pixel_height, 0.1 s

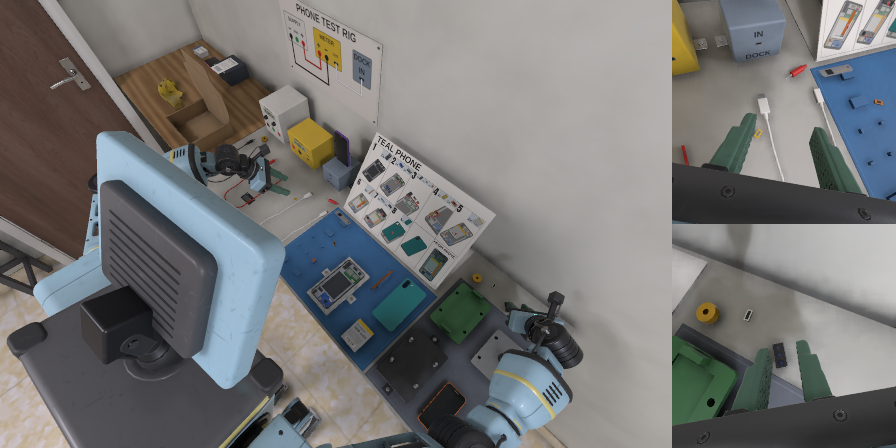R 459 901 274, 11 77 63, 98 1 -18, 26. L -217 827 680, 67 74 12, 18 -1 -98, 54. Base. Camera 945, -5 85 53, 100 5 0

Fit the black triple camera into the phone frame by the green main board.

R514305032500497500500 L284184118 B500500500
